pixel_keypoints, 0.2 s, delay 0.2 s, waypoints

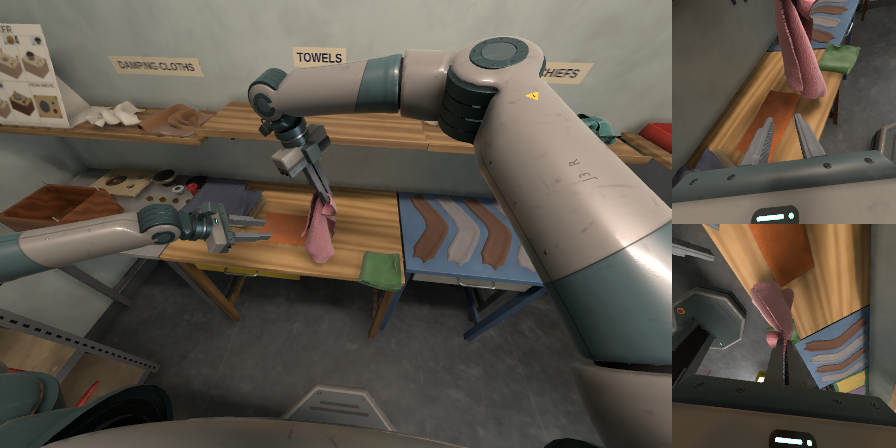R -26 -75 594, 35 62 70, 64 -70 31, 4. L -221 17 686, 60 6 79, 44 81 -39, 39. Base. Camera 1487, 0 -67 -74

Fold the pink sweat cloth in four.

R469410526485467525489461520 L389504500430517502425497497 B500500500
